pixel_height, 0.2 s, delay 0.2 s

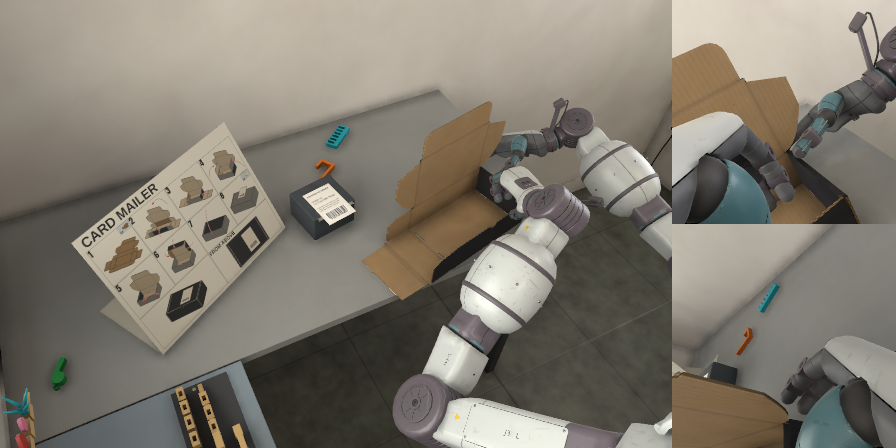R 378 1001 1073, -66 13 -74, -64 43 64, 88, tips 21 4 154, 30 112 155, 6 113 155. L 403 979 928, 2 94 33, 36 30 -88, 27, tips 22 -36 152, 30 -83 154, 6 -84 154. Base. Camera 1081, 0 75 66, 100 0 0

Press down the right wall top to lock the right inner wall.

R486168080500500500501t500500500i500500500 L493216099491483481501t500503500i499500500m500500500 B500500500
